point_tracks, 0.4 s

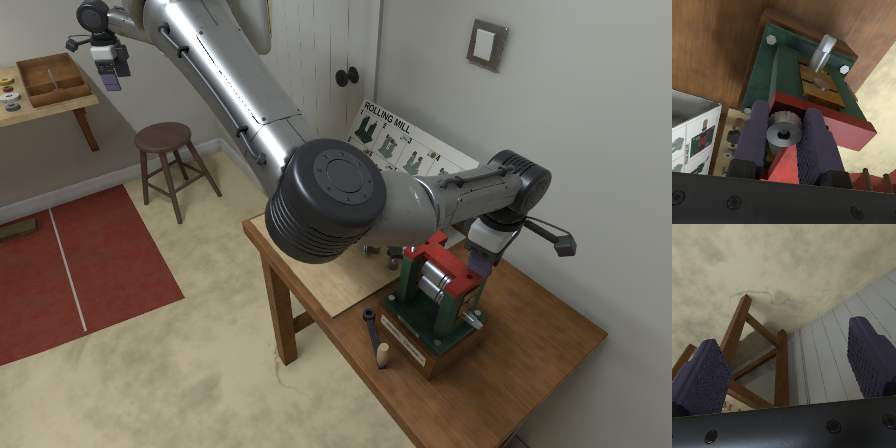R -645 -429 1180, 0 74 67, -11 -67 73, 94. L 260 66 698, 0 74 68, -69 49 -54, 26. Base. Camera 767, 0 -74 -67
0: (101.3, 35.4, 1.099)
1: (111.5, 86.3, 1.138)
2: (122.6, 70.8, 1.222)
10: (502.9, 208.2, 0.617)
11: (476.7, 267.7, 0.685)
12: (489.4, 253.5, 0.710)
base: (0.000, 0.000, 0.000)

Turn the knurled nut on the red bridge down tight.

0: (101.3, 35.6, 1.099)
1: (111.4, 86.4, 1.138)
2: (122.5, 70.9, 1.222)
10: (502.8, 208.6, 0.616)
11: (477.5, 260.7, 0.697)
12: (489.1, 261.2, 0.697)
